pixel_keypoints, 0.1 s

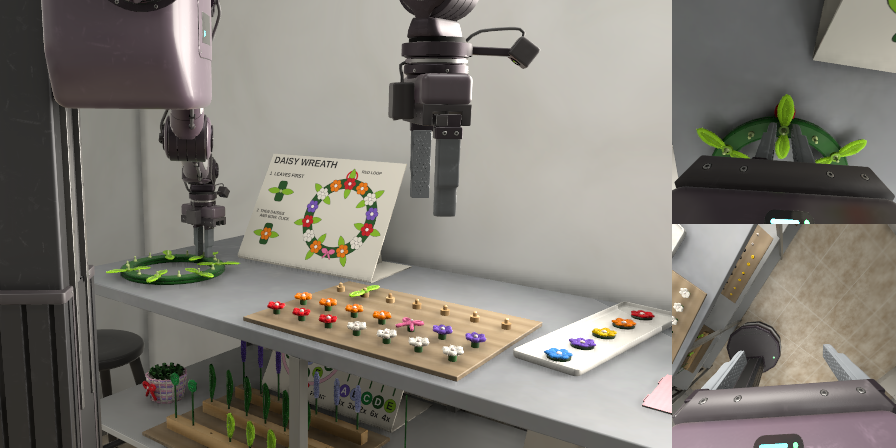R 98 -30 728, -1 98 18, 8 18 -98, 110. L -337 71 1801, -2 98 18, 84 11 -53, 21. Base. Camera 434, 1 -98 -18

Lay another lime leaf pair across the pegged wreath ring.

R598278500581442500608470500 L367471500375541498360538501 B500500500
